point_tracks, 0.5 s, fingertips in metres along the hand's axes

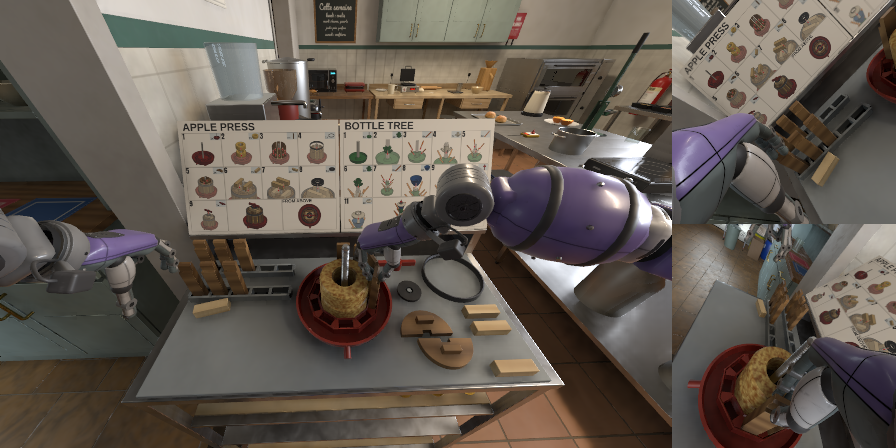R 78 100 452, 2 80 60, -92 -22 33, 9, tips 14 33 125, 22 55 126, 6 57 125, -10 43 56. L -311 103 375, -14 78 61, -9 60 -79, 74, tips 15 -2 127, 24 -89 126, 6 -93 125, -10 -40 66. Base. Head -12 38. Camera 517, 0 -79 -61
0: (379.6, 225.2, 0.380)
1: (380.7, 274.5, 0.448)
2: (366.9, 270.3, 0.457)
3 thumb: (0.014, 0.033, 0.125)
4 index: (0.022, 0.055, 0.126)
5 middle: (0.006, 0.057, 0.125)
6 ring: (-0.010, 0.043, 0.056)
10: (116.9, 229.5, 0.302)
11: (125.7, 309.8, 0.338)
12: (168.3, 263.4, 0.412)
13 thumb: (0.015, -0.002, 0.127)
14 index: (0.024, -0.089, 0.126)
15 middle: (0.006, -0.093, 0.125)
16 ring: (-0.010, -0.040, 0.066)
base: (0.000, 0.000, 0.000)
head: (-0.210, 0.662)

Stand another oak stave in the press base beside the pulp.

0: (381.0, 218.8, 0.372)
1: (385.7, 271.2, 0.436)
2: (364.1, 264.7, 0.451)
3 thumb: (0.015, 0.027, 0.124)
4 index: (0.023, 0.066, 0.125)
5 middle: (0.006, 0.064, 0.125)
6 ring: (-0.010, 0.041, 0.063)
10: (218.0, 212.4, 0.413)
11: (215.7, 268.0, 0.459)
12: (224.8, 247.1, 0.507)
13 thumb: (0.015, -0.016, 0.125)
14 index: (0.024, -0.067, 0.126)
15 middle: (0.006, -0.070, 0.125)
head: (-0.208, 0.663)
